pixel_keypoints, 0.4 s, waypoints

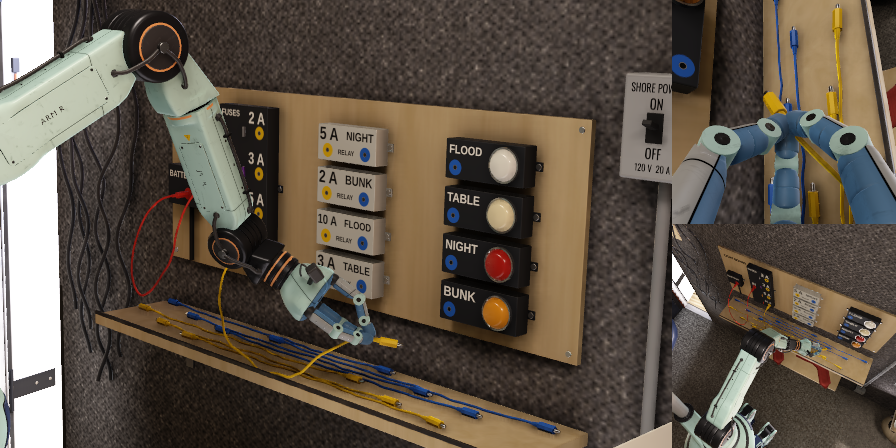R 47 170 1737, 81 58 -8, -57 81 15, 0, tips 0 -2 146, 6 5 148, -5 5 147. Base. Camera 583, 2 -98 -18

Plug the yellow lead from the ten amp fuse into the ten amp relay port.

R421552505498567525474639515t500538463i455473440m543472440
